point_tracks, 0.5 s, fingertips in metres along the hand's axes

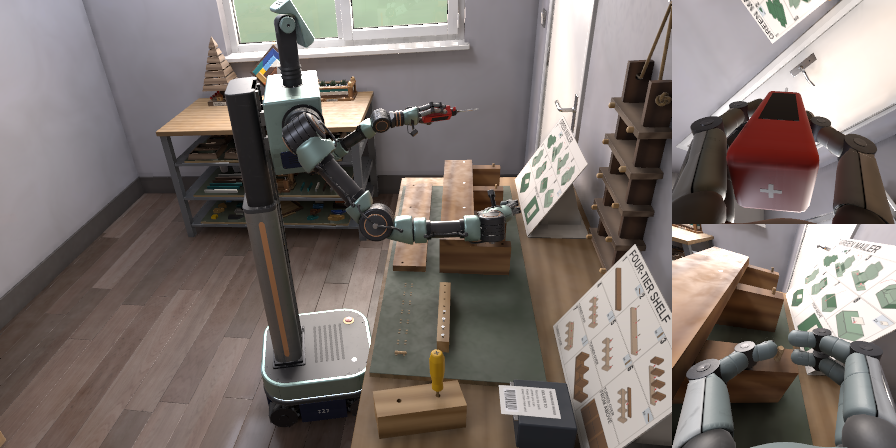R 518 -52 1661, 38 -26 89, 88 -21 -43, 12, tips 0 -15 129, 12 12 129, -12 14 131. L 403 -423 2012, 99 -12 -1, 5 32 95, 35, tips 0 25 144, 12 -28 147, -12 -27 147. Base. Camera 1784, -10 -86 -51
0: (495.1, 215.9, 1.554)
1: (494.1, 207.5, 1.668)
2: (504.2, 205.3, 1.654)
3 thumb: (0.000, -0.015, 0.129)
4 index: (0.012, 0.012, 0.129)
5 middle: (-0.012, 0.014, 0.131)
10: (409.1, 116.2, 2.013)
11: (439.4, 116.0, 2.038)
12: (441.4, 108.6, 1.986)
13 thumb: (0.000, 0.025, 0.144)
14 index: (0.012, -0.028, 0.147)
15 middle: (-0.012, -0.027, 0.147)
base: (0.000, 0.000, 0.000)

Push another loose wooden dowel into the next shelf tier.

0: (494.6, 214.6, 1.552)
1: (493.5, 206.2, 1.666)
2: (503.9, 203.9, 1.652)
3 thumb: (0.000, -0.016, 0.130)
4 index: (0.012, 0.014, 0.130)
10: (409.1, 116.0, 2.013)
11: (439.6, 114.9, 2.030)
12: (441.0, 109.5, 1.992)
13 thumb: (0.000, -0.010, 0.126)
14 index: (0.012, 0.001, 0.136)
15 middle: (-0.012, -0.001, 0.138)
